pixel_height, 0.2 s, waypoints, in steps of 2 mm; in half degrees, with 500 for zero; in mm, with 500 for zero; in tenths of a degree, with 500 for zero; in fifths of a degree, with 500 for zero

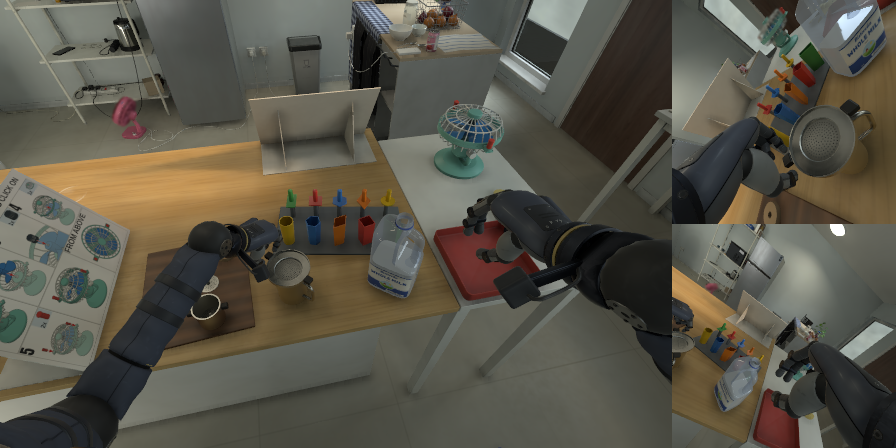R 206 367 299, -8 93 36, -17 -37 92, 20, tips 15 29 124, 24 64 125, 6 65 125, -10 40 66, -21 39 59. L -163 636 475, -8 98 18, -60 9 -79, 17, tips 15 -25 124, 15 -70 126, 6 -44 71, -10 -40 65, -22 -39 57. Base. Head 10 48. Camera 1621, 0 74 67, 100 0 0

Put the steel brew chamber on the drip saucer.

R479239627500500500499t500501500m500500500r500500499l500500500 L266250499500500500501t500500500i500500500m500500502r500500501l500500501 B500500500 E500500
